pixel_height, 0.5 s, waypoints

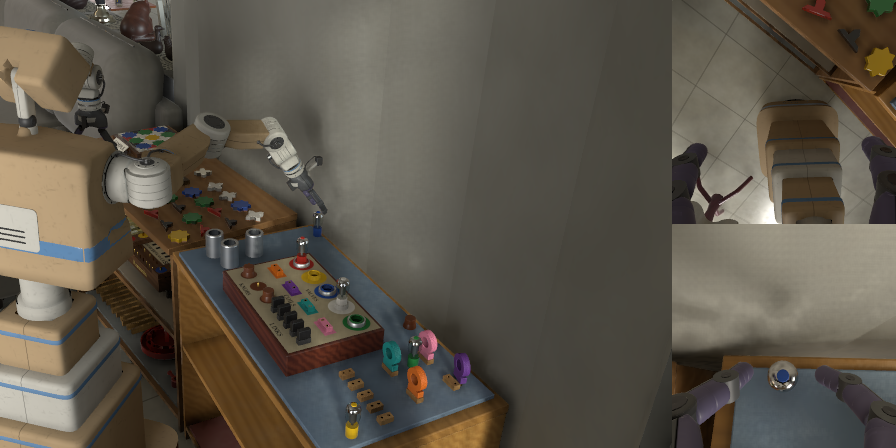R 5 965 1987, 48 84 26, 48 0 -88, 52, tips 0 -34 146, 0 34 146. L -627 824 1920, 0 100 0, 97 0 -23, 126, tips 0 75 146, 0 -74 147. Base. Camera 1079, 3 46 89, 100 -6 0

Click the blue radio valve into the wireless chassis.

R316216076500500500485t500509500i500493500 L094157254500500500500 B500500500
